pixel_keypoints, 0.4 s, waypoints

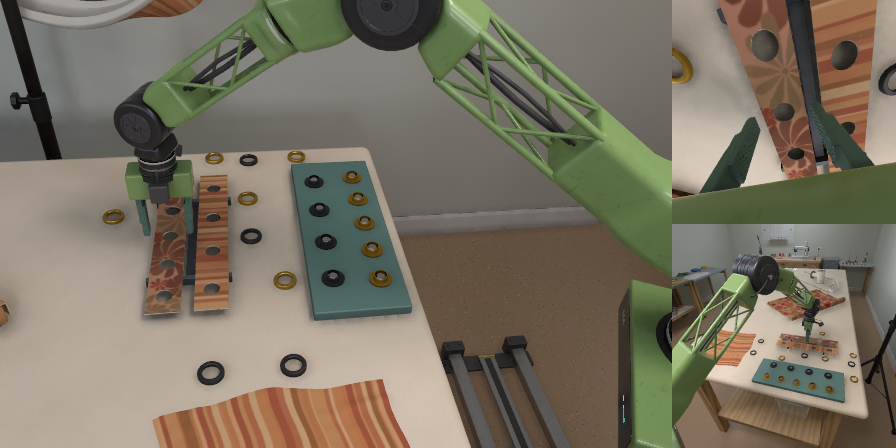R -316 10 1169, -4 78 62, 99 -6 14, 68. Base. Camera 784, 4 -78 -62

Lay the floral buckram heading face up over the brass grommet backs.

R326439509310518509358514508 B500500500
